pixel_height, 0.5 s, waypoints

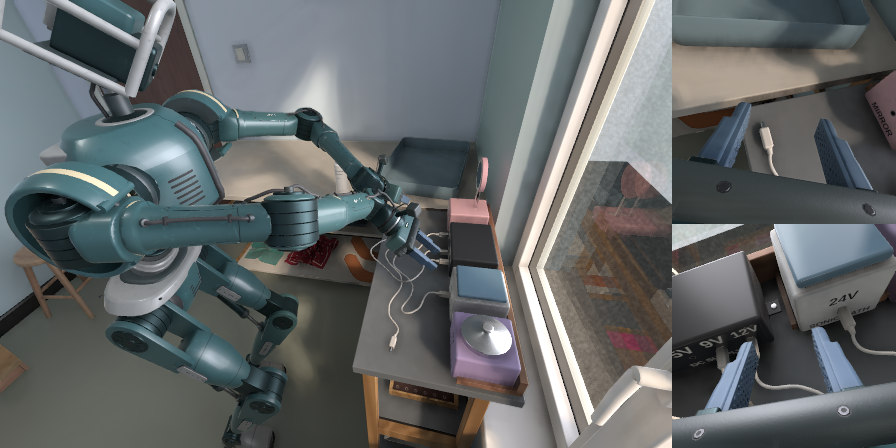R 187 539 564, 72 64 -28, -37 1 -93, 50. L 144 537 849, 50 65 57, 75 0 -66, 60. Base. Camera 620, -6 59 80, 100 10 0

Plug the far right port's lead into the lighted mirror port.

R394300119503560504509 L393202062501473499500 B500500500
